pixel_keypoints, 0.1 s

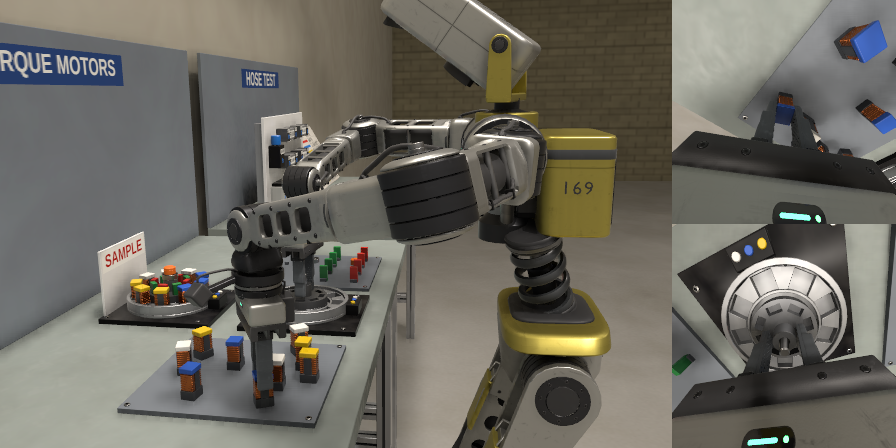R -62 125 1225, 2 98 20, -31 20 -93, 34. L -101 208 854, 2 98 21, -31 -19 93, 22. Base. Camera 422, -2 -98 -21

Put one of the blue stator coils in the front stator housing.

R466504500474586504462600496 L421570494423692482426701506 B500500500
